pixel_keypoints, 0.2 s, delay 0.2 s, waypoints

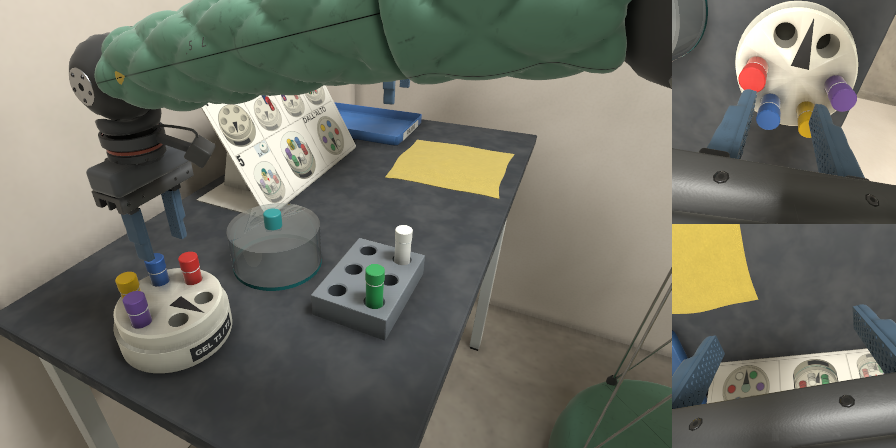R 122 -268 882, 3 85 53, -37 50 -78, 110. L -229 21 583, 2 85 53, -47 48 -74, 46. Base. Camera 474, -3 -85 -53

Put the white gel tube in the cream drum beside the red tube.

R563200500 L389379545386522541417487537
